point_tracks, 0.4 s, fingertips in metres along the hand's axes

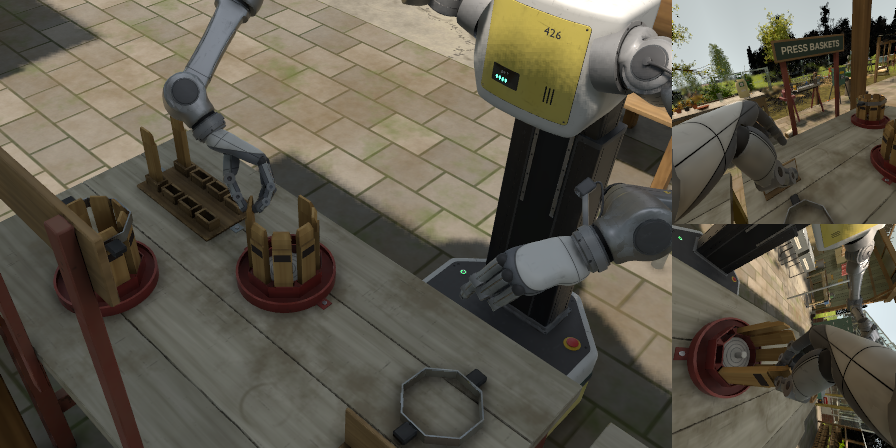R -167 -35 1343, 1 99 12, 100 -2 4, 5, tips 18 45 132, 26 67 134, 7 66 133, -11 75 131. L 210 94 1023, -51 47 72, 79 -9 61, 24, tips 14 -22 134, 17 -79 135, 7 -47 80, -11 -44 71. Base. Camera 1048, 1 -75 -66
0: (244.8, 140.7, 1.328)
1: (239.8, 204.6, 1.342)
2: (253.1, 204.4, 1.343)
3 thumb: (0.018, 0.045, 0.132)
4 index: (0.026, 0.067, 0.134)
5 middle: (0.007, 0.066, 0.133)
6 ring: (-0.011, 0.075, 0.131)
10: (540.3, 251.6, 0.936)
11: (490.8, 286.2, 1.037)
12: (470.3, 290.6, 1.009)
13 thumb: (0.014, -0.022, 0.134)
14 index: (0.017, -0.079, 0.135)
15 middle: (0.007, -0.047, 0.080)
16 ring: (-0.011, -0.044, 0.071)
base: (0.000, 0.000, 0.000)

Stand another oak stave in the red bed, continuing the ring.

0: (244.4, 144.2, 1.334)
1: (240.8, 207.9, 1.348)
2: (251.4, 207.7, 1.349)
3 thumb: (0.021, 0.059, 0.126)
4 index: (0.025, 0.059, 0.132)
5 middle: (0.006, 0.059, 0.129)
6 ring: (-0.011, 0.076, 0.131)
10: (540.3, 251.6, 0.936)
11: (490.9, 286.2, 1.037)
12: (470.3, 290.6, 1.009)
13 thumb: (0.014, -0.023, 0.134)
14 index: (0.017, -0.078, 0.135)
